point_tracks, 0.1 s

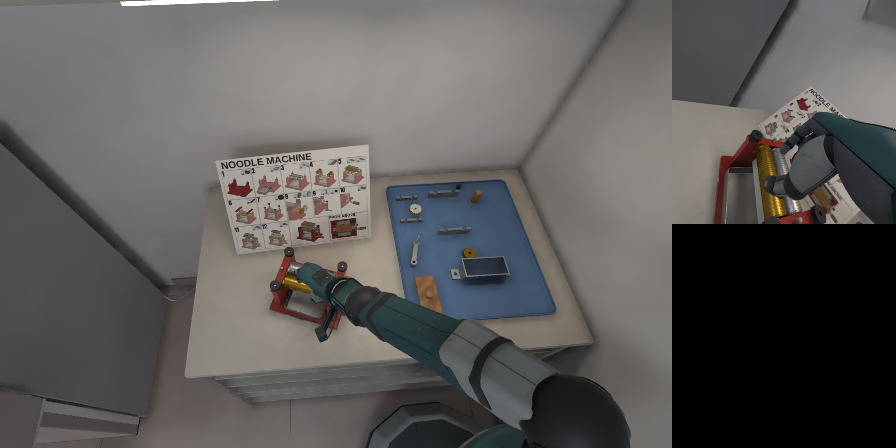R -70 156 882, -22 41 89, -59 -78 21, 24, tips 15 20 124, 15 74 125, 6 43 74. Base. Camera 1012, 0 -53 -85
0: (314.7, 273.7, 0.776)
1: (311.2, 295.3, 0.878)
2: (300.7, 280.4, 0.887)
3: (0.015, 0.020, 0.124)
4: (0.015, 0.074, 0.125)
5: (0.006, 0.043, 0.074)
base: (0.000, 0.000, 0.000)

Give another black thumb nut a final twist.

0: (288.2, 278.5, 0.767)
1: (297.7, 290.3, 0.880)
2: (282.7, 279.8, 0.884)
3: (0.015, 0.020, 0.125)
base: (0.000, 0.000, -0.001)
